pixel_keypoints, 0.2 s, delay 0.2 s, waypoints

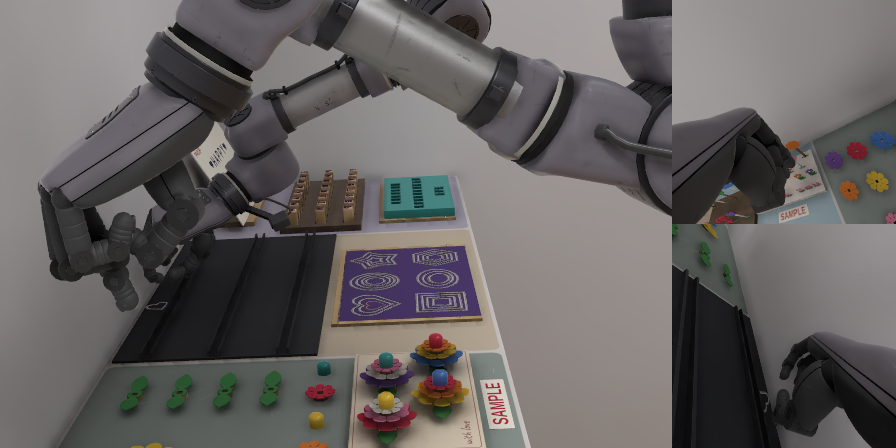R -242 78 1346, -43 83 34, -69 -6 -73, 5, tips 15 32 108, 22 60 110, 5 44 74, -11 40 66, -27 37 59. L -134 45 616, 7 95 30, 99 -10 10, 0, tips 21 -44 80, 20 -47 125, 5 -44 74, -11 -40 66, -27 -37 59. Base. Camera 500, -7 -95 -30

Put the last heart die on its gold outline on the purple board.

R343453515345580497332581503t500501500i500500500m500500500r500500500l500500499 L264326500t500500500i500500501m500500500r500500500l500500500 B500500500
